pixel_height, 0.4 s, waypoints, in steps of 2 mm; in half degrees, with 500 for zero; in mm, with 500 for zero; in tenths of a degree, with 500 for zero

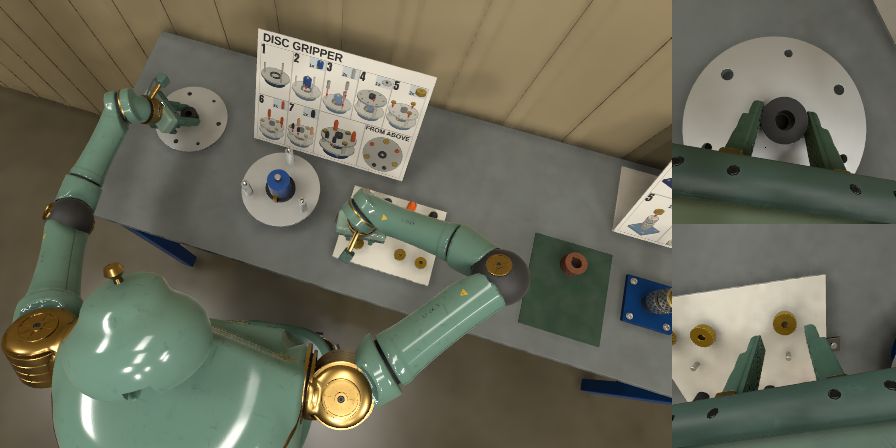R 69 1079 276, 1 100 -1, -98 1 21, 44. L -388 1121 631, 46 81 36, 61 1 -79, 44. Base. Camera 2007, 1 96 28, 100 -1 0

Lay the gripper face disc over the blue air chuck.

R359237464500500500500 L210120498501478500491 B500500500
